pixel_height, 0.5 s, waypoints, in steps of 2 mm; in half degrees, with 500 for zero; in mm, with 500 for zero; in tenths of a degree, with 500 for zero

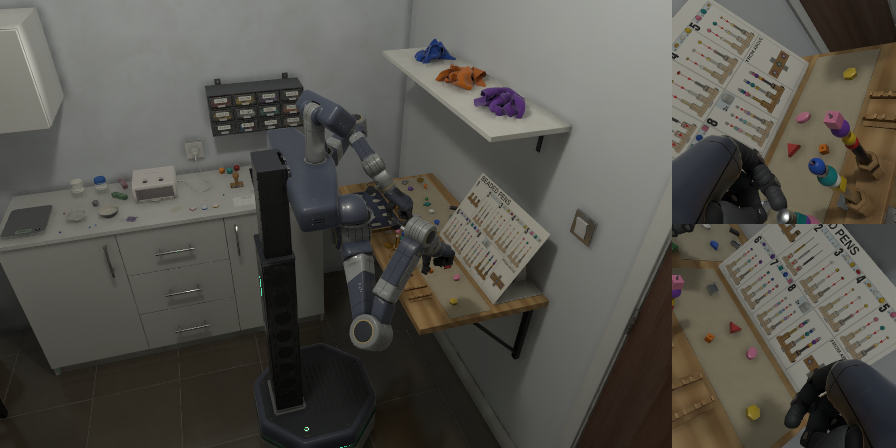R 294 996 1197, 0 100 0, 70 0 72, 13, tips 17 27 106, 18 66 108, 6 43 74, -10 40 66, -21 39 59. L 230 1046 1514, 0 100 0, -91 0 40, 4, tips 18 -33 106, 18 -60 108, 7 -44 72, -10 -40 65, -21 -41 59. Base. Camera 2062, 0 57 82, 100 0 0

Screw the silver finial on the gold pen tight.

R431268533t500500500i500500500m500500500r500500500l500500500 L398223508500500500496t498494498i502508498m500500499l500500500 B500500500
